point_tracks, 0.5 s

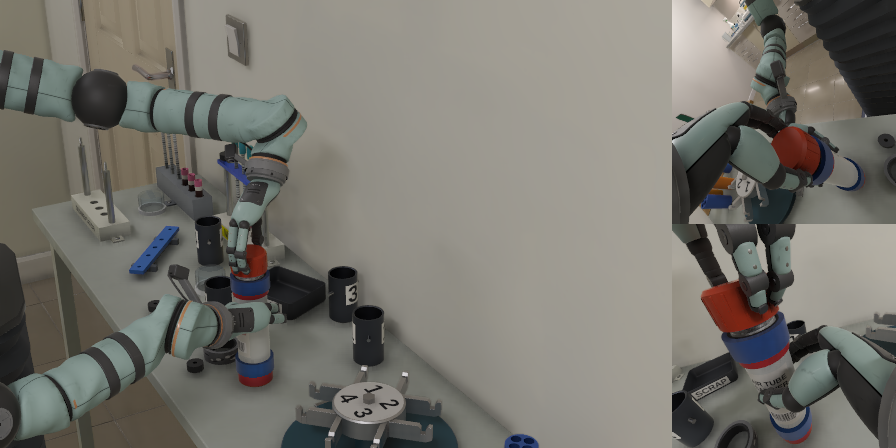R -127 137 1596, -6 10 99, 100 -5 6, 41, tips 14 13 104, 18 67 105, 5 67 106. L -129 50 1563, 2 91 41, 32 -39 86, 50, tips 13 -6 105, 19 -69 105, 4 -68 106. Base. Camera 1712, -2 -91 -41
0: (248.8, 312.8, 1.477)
1: (230.4, 315.3, 1.595)
2: (271.1, 313.0, 1.598)
3: (0.014, 0.013, 0.104)
4: (0.018, 0.067, 0.105)
5: (0.005, 0.067, 0.106)
10: (243.4, 181.2, 1.514)
11: (256.8, 247.1, 1.593)
12: (238.2, 266.9, 1.533)
13: (0.013, -0.006, 0.105)
14: (0.019, -0.069, 0.105)
15: (0.004, -0.068, 0.106)
base: (0.000, 0.000, 0.000)

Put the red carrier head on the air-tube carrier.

0: (249.3, 314.1, 1.478)
1: (235.7, 316.5, 1.596)
2: (266.4, 314.8, 1.599)
3: (0.016, 0.055, 0.087)
4: (0.017, 0.038, 0.096)
5: (0.005, 0.052, 0.102)
10: (243.4, 181.8, 1.515)
11: (240.4, 244.4, 1.605)
12: (255.6, 270.5, 1.524)
13: (0.013, 0.002, 0.105)
14: (0.018, -0.083, 0.105)
15: (0.003, -0.084, 0.105)
